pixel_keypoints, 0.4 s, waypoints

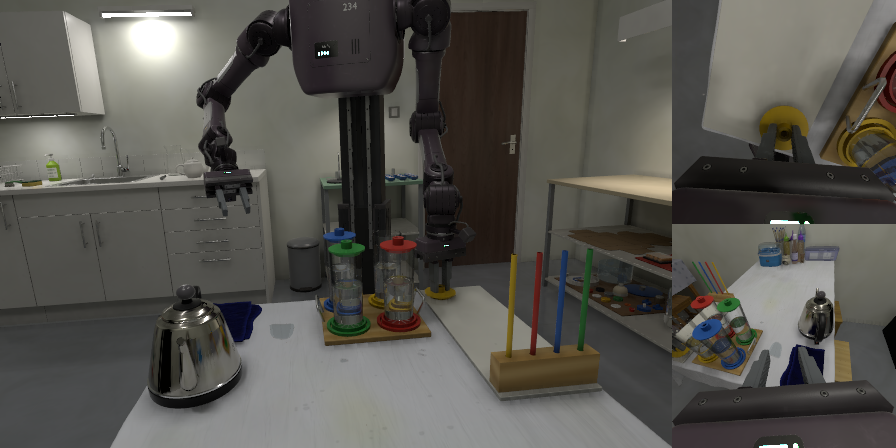R -230 -35 917, 36 67 -65, -92 13 -38, 40. L 248 148 949, 5 98 22, -94 12 -33, 20. Base. Camera 395, -4 -97 -22

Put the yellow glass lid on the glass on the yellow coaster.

R391429500413473500387478500 L603489488599564492605563485 B501500500
